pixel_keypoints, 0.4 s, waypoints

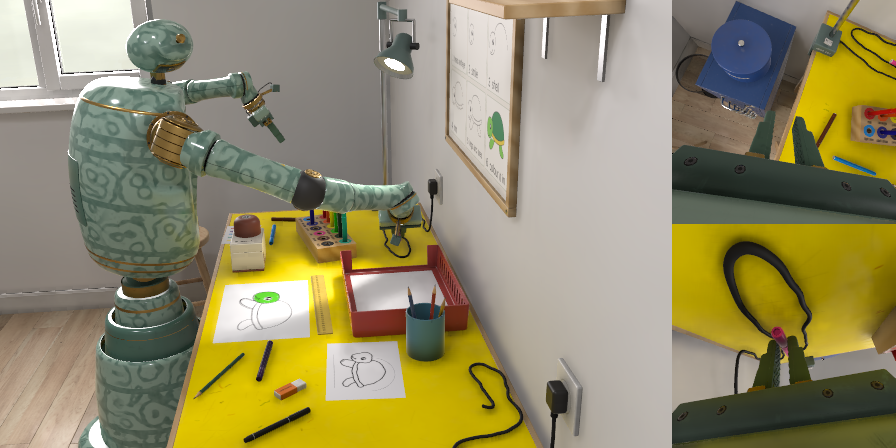R 174 23 2029, 4 42 90, -100 6 1, 11. L -180 -277 2324, 56 73 39, 20 33 -92, 23. Base. Camera 769, -4 -94 -35

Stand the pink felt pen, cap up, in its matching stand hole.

R546429518544465515538470511 L421325500 B500500500
